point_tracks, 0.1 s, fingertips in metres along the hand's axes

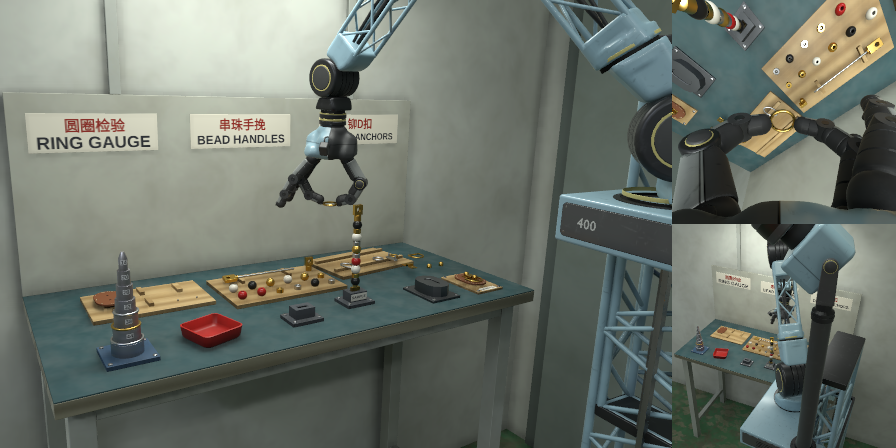R -15 -48 1319, -4 96 28, -97 -10 20, 27, tips 0 -28 158, 30 106 171, 0 23 160, -30 106 170. Base. Camera 1257, 3 -97 -22
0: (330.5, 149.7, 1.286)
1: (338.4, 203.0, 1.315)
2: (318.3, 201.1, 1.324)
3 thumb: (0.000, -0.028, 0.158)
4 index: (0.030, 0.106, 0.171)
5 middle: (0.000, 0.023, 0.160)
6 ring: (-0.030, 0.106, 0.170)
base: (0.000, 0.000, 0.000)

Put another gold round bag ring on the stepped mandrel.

0: (313.3, 146.7, 1.236)
1: (318.6, 201.5, 1.270)
2: (303.9, 200.4, 1.272)
3 thumb: (0.000, -0.026, 0.157)
4 index: (0.030, 0.106, 0.170)
5 middle: (0.000, 0.019, 0.159)
6 ring: (-0.030, 0.107, 0.170)
